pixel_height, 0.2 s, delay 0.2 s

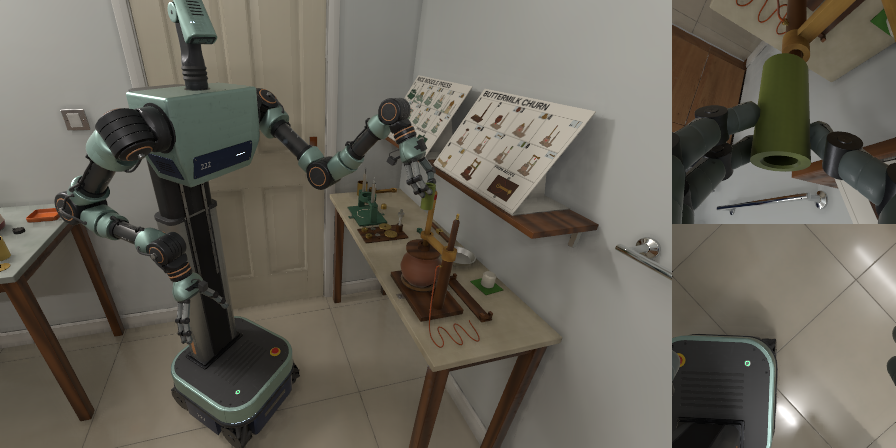R -352 709 705, 34 93 -16, -43 0 -90, 126, tips 0 -75 146, 12 74 147, -12 74 147. L 267 357 864, 44 81 -39, 65 2 76, 25, tips 0 21 144, 12 -22 146, -12 -20 146. Base. Camera 758, 1 48 88, 100 -3 0

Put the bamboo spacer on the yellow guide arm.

R205319050t500500500i500500500m500500500 L442185429500510498486t500480492i500518494m500514495 B500500500
